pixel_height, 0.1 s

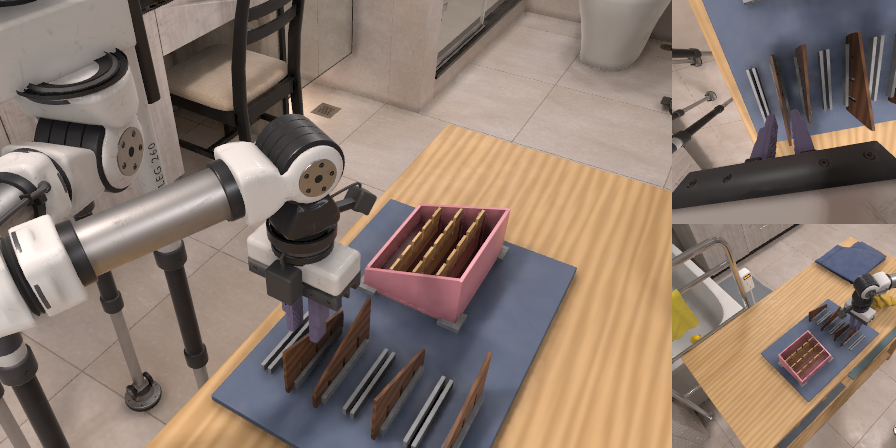R -33 549 477, 0 100 0, 85 0 -53, 20. Camera 640, 0 64 76, 100 0 0

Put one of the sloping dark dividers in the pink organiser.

R306336068
